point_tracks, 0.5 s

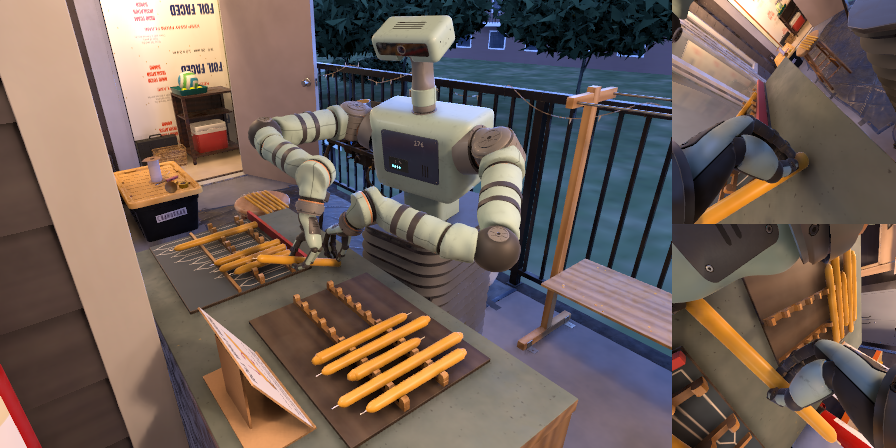R -94 83 1033, -59 68 43, 48 72 -49, 15, tips 12 26 104, 19 53 105, 3 54 105. L 1 84 1143, -7 91 41, 71 33 -62, 4, tips 14 -33 103, 17 -46 104, 4 -52 106. Base. Camera 1468, -4 -90 -44
0: (324.5, 223.2, 0.982)
1: (291.2, 252.9, 1.041)
2: (297.8, 264.4, 1.024)
3: (0.012, 0.026, 0.104)
4: (0.019, 0.053, 0.105)
5: (0.003, 0.054, 0.105)
10: (338.6, 212.8, 1.094)
11: (338.6, 257.5, 1.136)
12: (332.1, 254.0, 1.151)
13: (0.014, -0.033, 0.103)
14: (0.017, -0.046, 0.104)
15: (0.004, -0.052, 0.106)
base: (0.000, 0.000, 0.000)

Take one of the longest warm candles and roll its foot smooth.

0: (312.4, 215.1, 1.005)
1: (286.6, 254.8, 1.049)
2: (291.2, 260.0, 1.037)
3: (0.015, 0.045, 0.097)
4: (0.018, 0.043, 0.101)
5: (0.003, 0.048, 0.103)
10: (325.8, 210.1, 1.121)
11: (332.4, 255.4, 1.148)
12: (326.6, 254.0, 1.161)
13: (0.013, -0.036, 0.102)
14: (0.017, -0.045, 0.104)
15: (0.004, -0.048, 0.104)
base: (0.000, -0.001, 0.004)
